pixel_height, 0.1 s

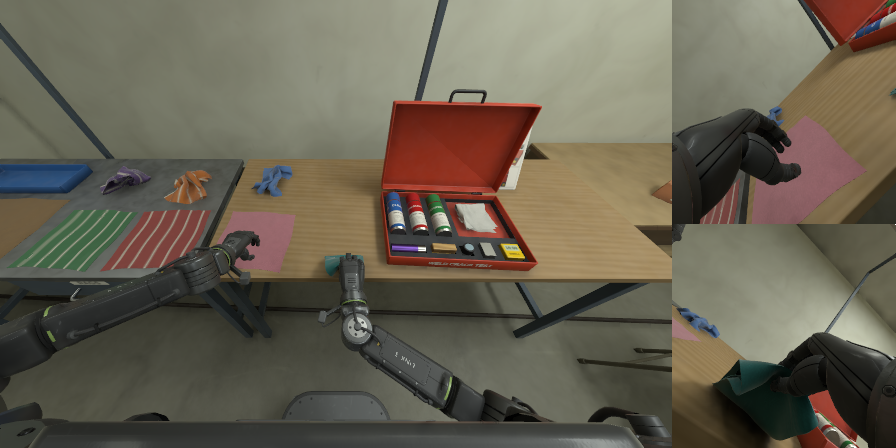R 25 558 345, -3 59 80, -2 -80 59, 0, tips 13 31 106, 19 45 106, 3 43 108, -10 39 103, -23 40 92. L -236 534 367, 6 94 34, -16 34 -93, 24, tips 13 -21 105, 18 -58 105, 3 -57 105, -10 -58 102, -23 -60 92. Base. Head 0 49. Camera 636, 0 75 66, 100 0 0

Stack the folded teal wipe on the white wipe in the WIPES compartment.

R349252102491501500499t501518494i499492497m501492496r500500499l500500500 L253249102500500500501t500501500m500500500r500500500l500500500 B500500500 E501500
